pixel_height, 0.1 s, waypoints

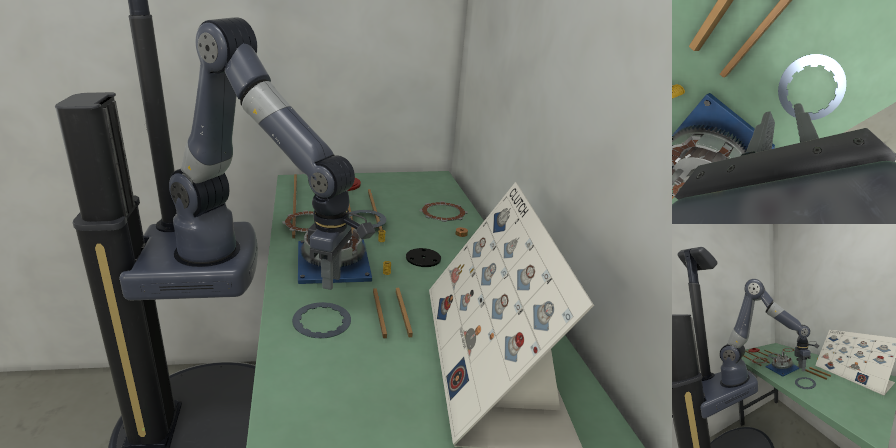R -12 583 933, -1 100 0, -36 0 -93, 31. Base. Camera 653, 0 44 90, 100 0 0

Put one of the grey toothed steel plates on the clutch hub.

R331293031500500500500 B500501500
